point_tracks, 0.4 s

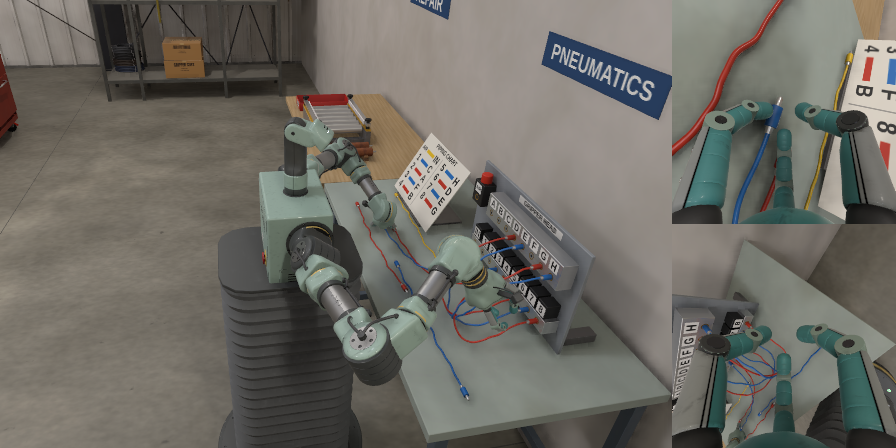R 388 211 1182, 57 63 53, -80 58 17, 32, tips 0 -24 146, 21 12 147, -20 12 147. L 195 -13 2107, 6 14 99, 10 -99 14, 29, tips 0 22 146, 20 -11 146, -20 -11 146. Base. Camera 1112, 4 -85 -52
0: (480.5, 284.9, 1.119)
1: (511.7, 307.7, 1.178)
2: (492.7, 320.0, 1.187)
3: (0.000, -0.024, 0.146)
4: (0.021, 0.012, 0.147)
5: (-0.020, 0.012, 0.147)
10: (382.9, 215.2, 1.988)
11: (382.6, 214.0, 2.110)
12: (381.6, 225.6, 2.103)
13: (0.000, 0.022, 0.146)
14: (0.020, -0.011, 0.146)
15: (-0.020, -0.011, 0.146)
base: (0.000, 0.000, 0.000)

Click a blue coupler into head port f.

0: (480.6, 285.1, 1.118)
1: (511.7, 308.0, 1.178)
2: (492.9, 320.1, 1.187)
3: (0.000, -0.024, 0.147)
10: (382.7, 217.9, 1.996)
11: (382.3, 218.4, 2.117)
12: (381.6, 226.3, 2.112)
13: (0.000, 0.017, 0.145)
14: (0.013, -0.007, 0.144)
15: (-0.013, -0.008, 0.144)
